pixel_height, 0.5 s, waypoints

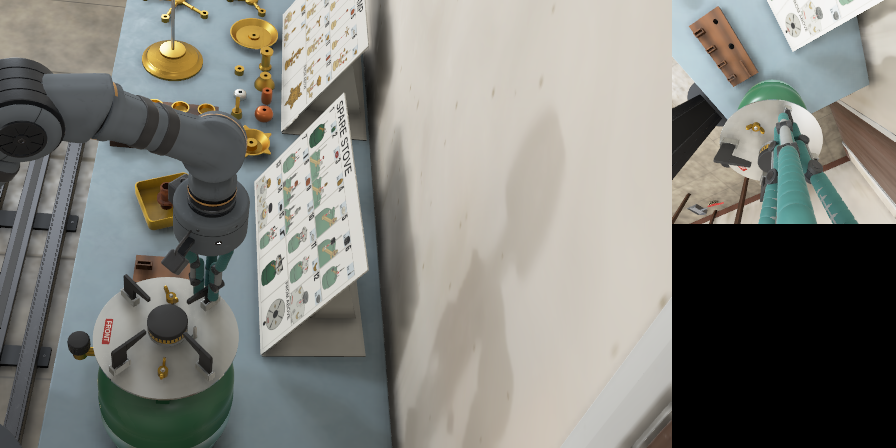R -32 1090 783, 1 100 0, 96 -1 28, 10. Camera 1391, 11 76 65, 99 -15 0

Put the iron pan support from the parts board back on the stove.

R206288300500500500515
